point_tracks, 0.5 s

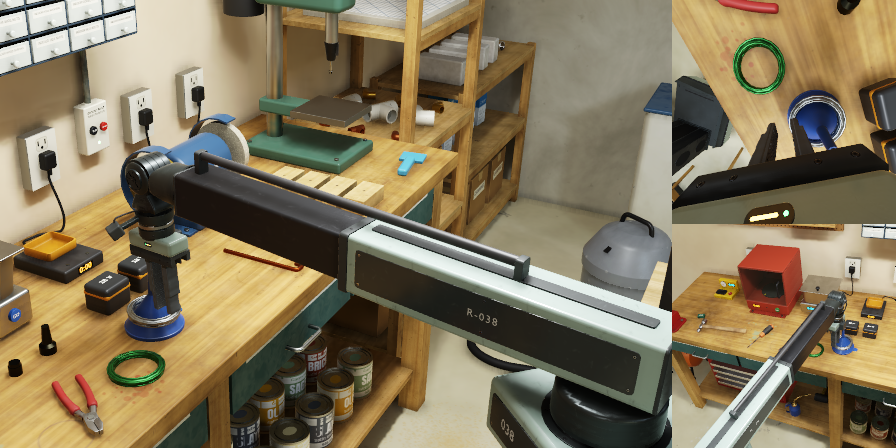R -315 148 1655, 4 92 39, -79 -21 58, 24. Camera 938, 2 -90 -43
0: (157.9, 243.8, 1.608)
1: (173.7, 305.7, 1.642)
2: (157.6, 299.5, 1.667)

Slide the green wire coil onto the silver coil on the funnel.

0: (150.4, 268.1, 1.526)
1: (169.8, 333.5, 1.561)
2: (142.5, 322.9, 1.592)
